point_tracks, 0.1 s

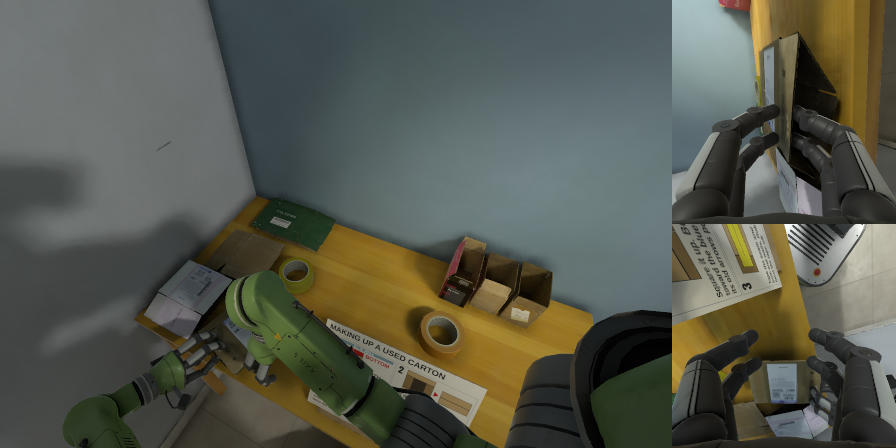R -122 290 657, 0 69 73, -67 54 -51, 55, tips 18 -36 147, 18 36 147, -18 36 147, -18 -36 147. L -301 307 767, 62 -25 75, -25 84 48, 8, tips 18 12 147, 18 -12 147, -18 -13 146, -18 13 146. Base. Camera 835, 0 -69 -73
0: (270.0, 333.9, 0.570)
1: (291.7, 344.4, 0.676)
2: (264.8, 371.0, 0.638)
3: (0.018, -0.036, 0.147)
4: (0.018, 0.036, 0.147)
5: (-0.018, 0.036, 0.147)
6: (-0.018, -0.036, 0.147)
10: (166.1, 374.7, 0.677)
11: (214.9, 348.7, 0.774)
12: (215.6, 341.5, 0.760)
13: (0.018, 0.012, 0.147)
14: (0.018, -0.012, 0.147)
15: (-0.018, -0.013, 0.146)
16: (-0.018, 0.013, 0.146)
base: (0.000, 0.000, 0.000)

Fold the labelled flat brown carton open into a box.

0: (270.1, 333.8, 0.570)
1: (291.8, 344.3, 0.677)
2: (264.8, 371.0, 0.638)
3: (0.018, -0.036, 0.146)
10: (167.4, 376.9, 0.672)
11: (216.5, 349.4, 0.767)
12: (216.9, 344.3, 0.757)
13: (0.018, 0.007, 0.147)
14: (0.018, -0.007, 0.147)
15: (-0.018, -0.008, 0.146)
16: (-0.018, 0.008, 0.146)
